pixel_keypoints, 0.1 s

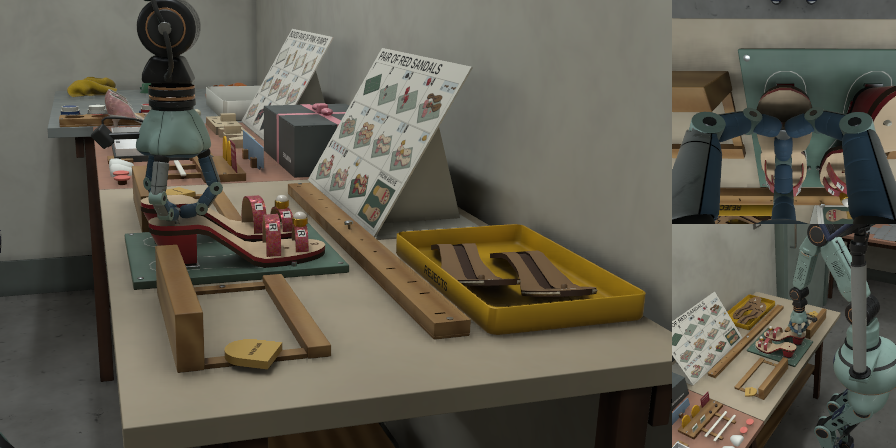R -214 -7 1142, -1 96 26, 24 -25 94, 6, tips 0 -11 130, 9 5 129, -10 5 130. Base. Camera 377, 1 -96 -27

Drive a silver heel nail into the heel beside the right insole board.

R338362501336499497347489505t500522481i474485473m526484470 B500500500
